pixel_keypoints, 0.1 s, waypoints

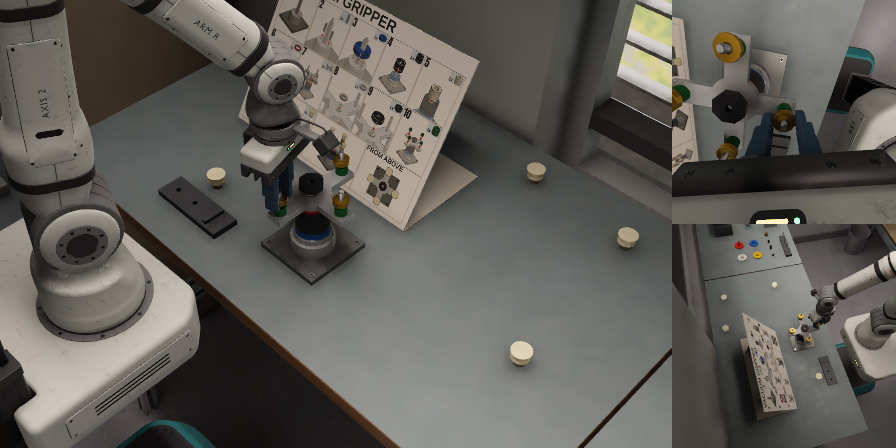R -84 -41 1326, -1 70 71, -50 62 -61, 25. Base. Camera 1068, 0 -70 -71

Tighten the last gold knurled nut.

R440363500453454492432462506 B500500500
